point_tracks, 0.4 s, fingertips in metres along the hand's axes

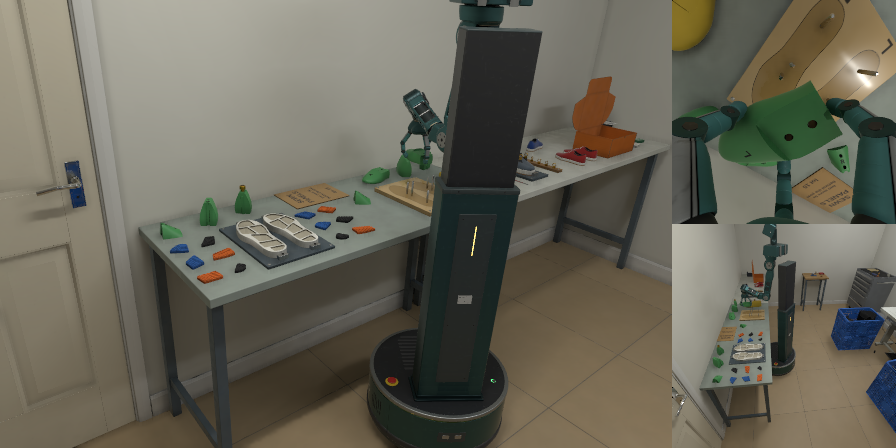R 330 -276 2122, -3 91 42, -66 30 -69, 94, tips 0 -56 153, 54 31 153, -40 23 152. Base. Camera 776, 3 -91 -42
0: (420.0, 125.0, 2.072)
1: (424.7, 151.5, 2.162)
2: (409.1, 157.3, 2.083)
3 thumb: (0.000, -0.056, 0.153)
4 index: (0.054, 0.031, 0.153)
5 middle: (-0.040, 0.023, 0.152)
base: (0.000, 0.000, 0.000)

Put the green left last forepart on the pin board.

0: (418.4, 126.1, 2.063)
1: (421.9, 153.0, 2.149)
2: (408.9, 158.2, 2.079)
3 thumb: (-0.001, -0.039, 0.151)
4 index: (0.043, 0.022, 0.153)
5 middle: (-0.024, 0.003, 0.147)
base: (0.000, 0.000, 0.001)
